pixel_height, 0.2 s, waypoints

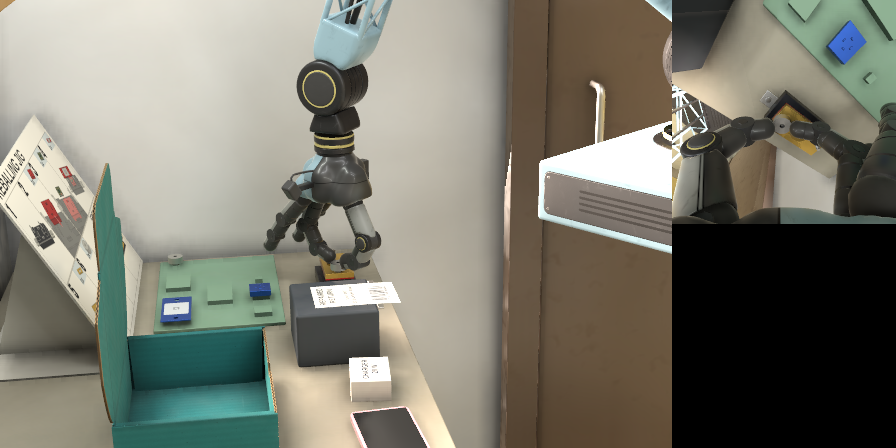R -16 591 1606, -1 100 0, -68 -1 73, 17, tips 0 -23 157, 30 122 159, 0 17 159, -30 122 159. Camera 642, -1 31 95, 100 3 0

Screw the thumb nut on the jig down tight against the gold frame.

R337262052500529500485t500504499i500492506m500496499r500493506
